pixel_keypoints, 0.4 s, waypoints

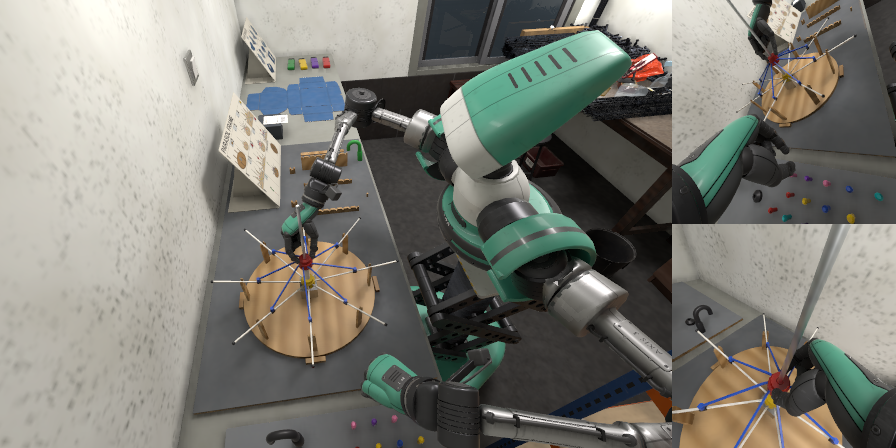R -81 83 808, 18 90 39, -93 29 -24, 13, tips 15 28 124, 15 66 125, 6 44 63, -10 42 56, -22 41 51. L 98 312 600, 2 69 73, 67 53 -52, 4, tips 15 -33 125, 15 -61 126, 7 -44 74, -10 -40 66, -21 -39 60. Base. Camera 826, -2 -69 -73

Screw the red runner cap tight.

R474484497472550490465546507t502521494i503479493m500500500r500501499l500501499 L558708501556752498544733503t500500500i500500500m500500499r500500500l500500500 B500500500
